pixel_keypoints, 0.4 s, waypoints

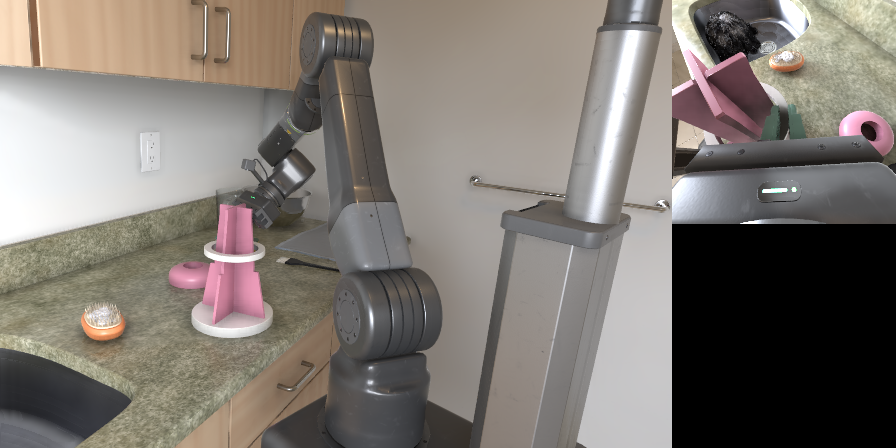R -240 32 1072, -66 69 -31, -61 -24 76, 11. Base. Camera 479, 8 -97 -25

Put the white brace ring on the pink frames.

R426484505389543510386538502 B500500500
